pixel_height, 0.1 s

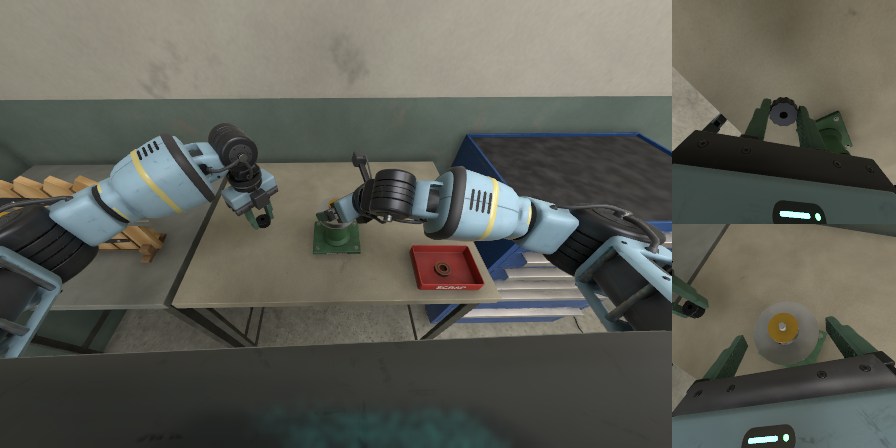R 11 407 402, -41 71 57, 81 -1 58, 110. L -192 439 385, 1 100 1, 68 -1 74, 36. Base. Head -2 50. Camera 560, 0 77 64, 100 0 0

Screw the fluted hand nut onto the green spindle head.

R349198190499502500501 L268206161499479500487 B500500500
